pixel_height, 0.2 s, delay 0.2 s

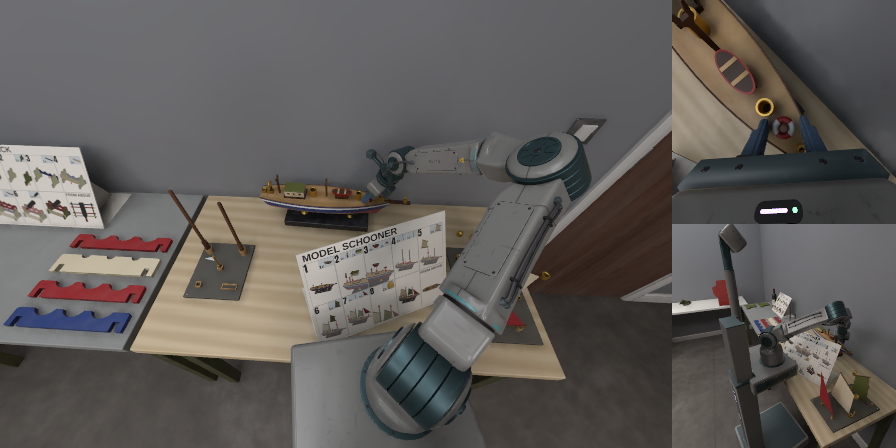R 117 661 663, -31 91 29, 67 0 74, 44. Base. Head -7 51. Camera 801, 0 78 63, 100 0 0

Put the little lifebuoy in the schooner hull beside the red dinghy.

R369194148500500500501 B500500500 E500499
